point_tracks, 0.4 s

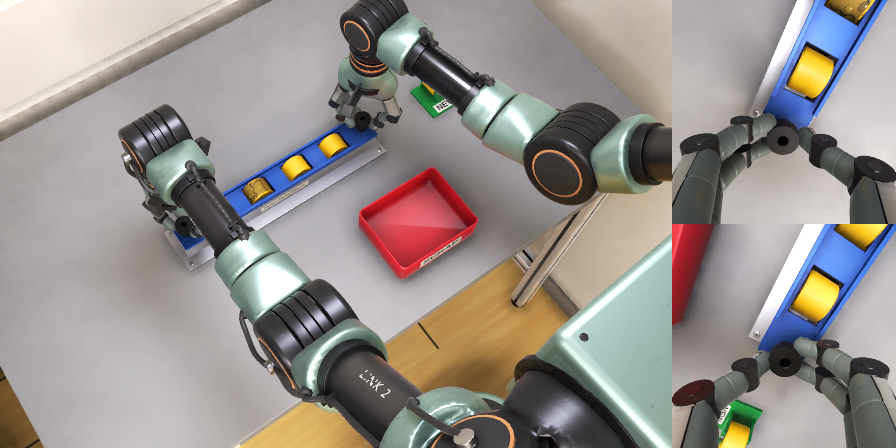R 44 -168 1247, -3 43 90, -92 -36 14, 17, tips 0 -18 145, 12 16 146, -12 16 146. L -224 0 1158, -3 43 90, 85 49 -20, 18, tips 0 19 145, 12 -15 146, -12 -17 146. Base. Camera 1127, 3 -43 -90
0: (367.7, 72.1, 1.139)
1: (373.4, 121.4, 1.244)
2: (351.6, 113.5, 1.250)
3: (0.000, -0.018, 0.145)
4: (0.012, 0.016, 0.146)
5: (-0.012, 0.016, 0.146)
10: (171.0, 184.6, 1.050)
11: (194.2, 229.2, 1.155)
12: (173.5, 216.8, 1.162)
13: (0.000, 0.019, 0.145)
14: (0.012, -0.015, 0.146)
15: (-0.012, -0.017, 0.146)
base: (0.000, 0.000, 0.000)

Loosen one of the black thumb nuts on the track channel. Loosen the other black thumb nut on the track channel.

0: (367.5, 71.8, 1.139)
1: (368.5, 114.5, 1.250)
2: (356.2, 120.1, 1.245)
3: (0.000, 0.001, 0.136)
4: (0.012, -0.002, 0.139)
5: (-0.012, -0.001, 0.140)
10: (170.5, 185.2, 1.049)
11: (191.2, 220.7, 1.160)
12: (176.3, 225.2, 1.156)
13: (0.000, -0.003, 0.135)
14: (0.012, 0.002, 0.139)
15: (-0.012, 0.000, 0.139)
